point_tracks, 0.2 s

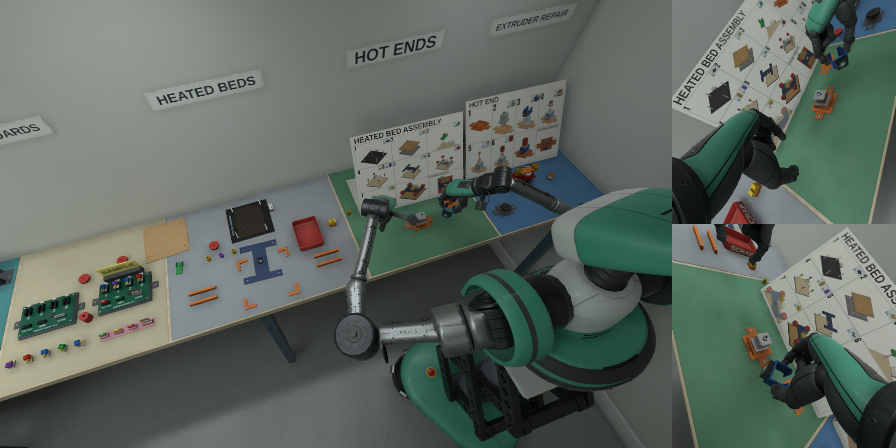R 395 -57 1189, 3 55 83, -84 -44 32, 17, tips 16 25 124, 15 69 125, 6 45 63, -10 43 56, -22 42 51. L 161 -9 1120, 2 55 83, -36 78 -51, 28, tips 15 -17 124, 15 -77 125, 7 -43 75, -10 -40 66, -21 -40 59. Base. Camera 1061, -3 -56 -83
0: (458.0, 184.3, 1.089)
1: (453.7, 208.9, 1.183)
2: (443.6, 204.4, 1.195)
3: (0.016, 0.025, 0.124)
4: (0.015, 0.069, 0.125)
5: (0.006, 0.045, 0.063)
6: (-0.010, 0.043, 0.056)
7: (-0.022, 0.042, 0.051)
10: (388.0, 197.7, 1.020)
11: (382.0, 226.1, 1.108)
12: (386.2, 214.6, 1.132)
13: (0.015, -0.017, 0.124)
14: (0.015, -0.077, 0.125)
15: (0.007, -0.043, 0.075)
16: (-0.010, -0.040, 0.066)
17: (-0.021, -0.040, 0.059)
base: (0.000, 0.000, 0.000)

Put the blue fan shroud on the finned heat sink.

0: (452.9, 183.7, 1.087)
1: (447.0, 207.0, 1.185)
2: (440.8, 205.2, 1.190)
3: (0.017, 0.042, 0.120)
4: (0.017, 0.054, 0.121)
6: (-0.010, 0.043, 0.055)
7: (-0.021, 0.041, 0.051)
10: (388.0, 197.7, 1.020)
11: (382.0, 226.1, 1.108)
12: (386.3, 214.5, 1.132)
